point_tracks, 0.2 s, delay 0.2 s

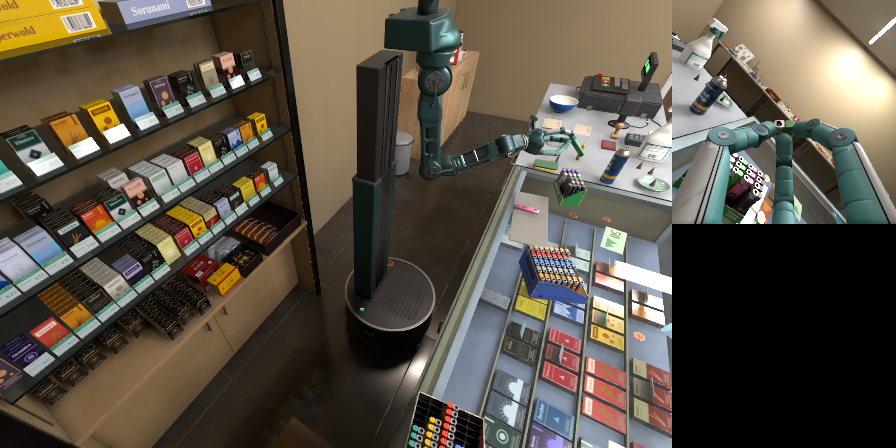R 850 -299 1176, 97 6 -24, -24 43 -87, 10, tips 0 -19 151, 17 10 152, 1 -1 141. Base. Camera 1826, -5 -74 -67
0: (531.5, 140.8, 1.205)
1: (566.7, 139.9, 1.189)
2: (569.9, 141.7, 1.163)
3: (0.000, -0.019, 0.151)
4: (0.017, 0.010, 0.152)
5: (0.001, -0.001, 0.141)
base: (0.000, 0.000, 0.000)

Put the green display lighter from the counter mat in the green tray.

0: (520.2, 151.0, 1.241)
1: (553.1, 155.9, 1.228)
2: (553.1, 160.0, 1.220)
3: (0.000, -0.003, 0.143)
4: (-0.003, -0.002, 0.140)
